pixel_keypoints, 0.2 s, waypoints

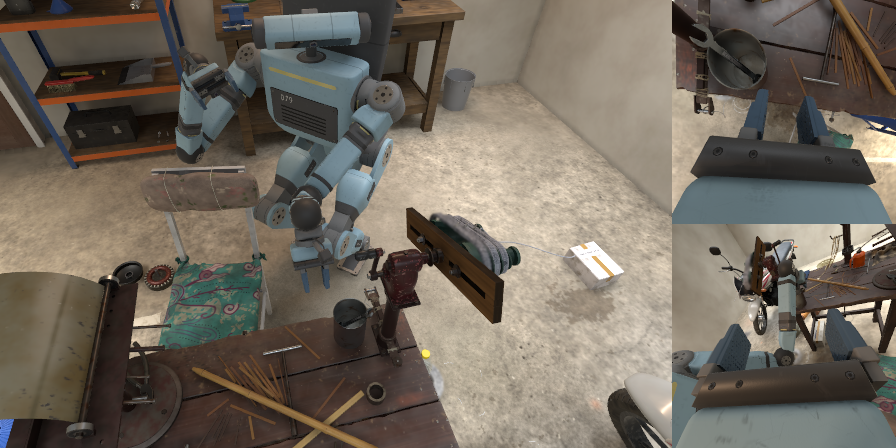R -336 -370 1116, 53 66 -53, -83 54 -15, 94. L -48 145 954, 13 97 21, -97 16 -16, 38. Camera 1731, 0 -69 -73

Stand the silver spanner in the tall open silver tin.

R367275500 L470515503458591498497580505
